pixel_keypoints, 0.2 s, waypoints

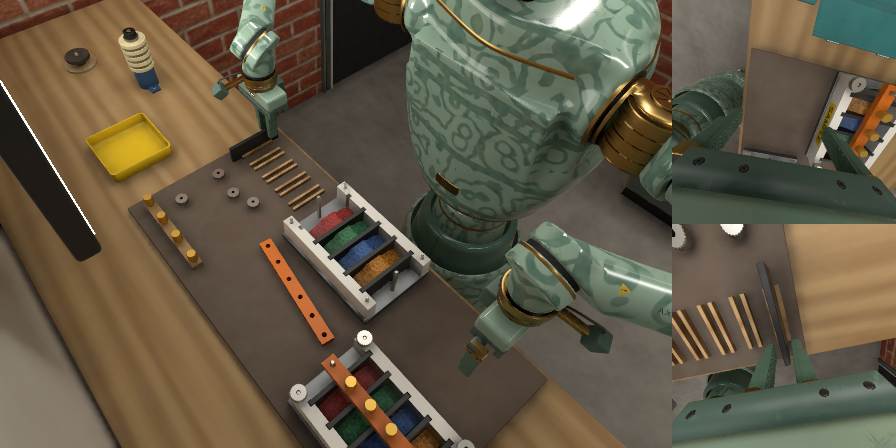R -149 -211 1051, 0 57 82, -64 -63 44, 23. L 223 162 670, -1 57 82, -77 52 -37, 110. Base. Camera 1597, 1 -57 -82

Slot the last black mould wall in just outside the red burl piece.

R425287497434357502429349493 L666607515621692525662635501 B500500500
